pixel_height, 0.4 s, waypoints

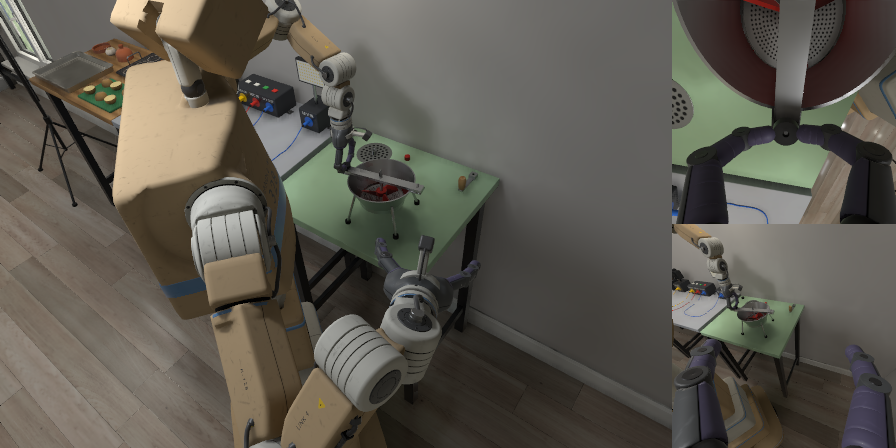R 81 581 500, 23 41 89, 95 12 -30, 126, tips 0 -74 146, 0 74 147. L -61 898 1143, 1 100 0, -38 0 -92, 19, tips 0 20 129, 0 -16 131. Base. Camera 1046, -7 70 71, 99 10 0

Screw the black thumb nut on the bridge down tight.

R426255465500500500500 L346166147500507500485t500495497i500508495 B500500500
